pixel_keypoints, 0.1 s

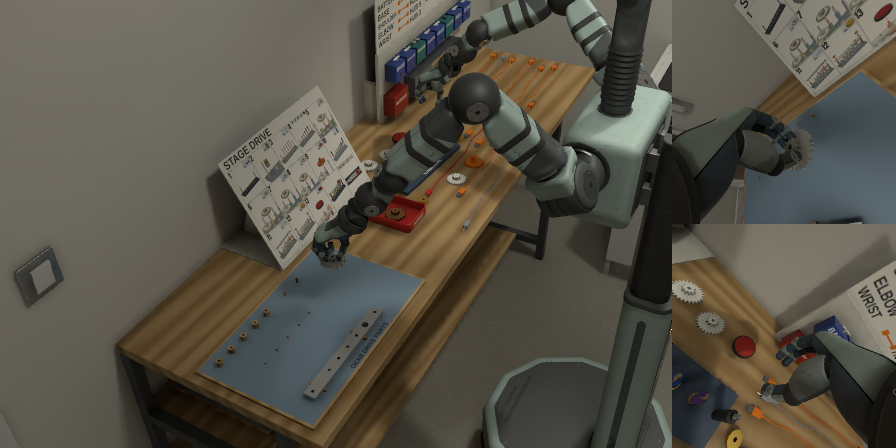R 267 -348 2149, 6 79 61, -77 -35 53, 37, tips 12 15 104, 20 64 106, 5 64 105, -8 34 56. L -7 70 1644, 7 78 62, 96 11 -25, 13, tips 13 -27 104, 20 -52 105, 5 -52 105, -9 -36 47. Base. Camera 1203, -7 -79 -62

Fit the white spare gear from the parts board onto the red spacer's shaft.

R593258500601321499583311501t500500500i500501500r500500499 L502459524510525524502523522t501484495i498508497m499509496r500500501 B500500500
